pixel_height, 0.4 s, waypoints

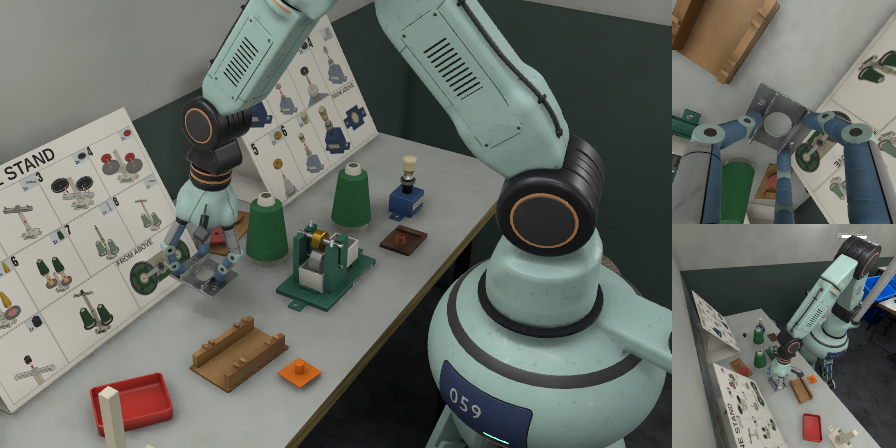R -188 712 1046, -15 99 5, -87 -15 47, 53, tips 0 -36 149, 30 16 147, -29 17 146. Base. Camera 808, 2 52 85, 100 -3 0

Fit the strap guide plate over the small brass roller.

R269206162508504507486t500512497i495491498m505491498
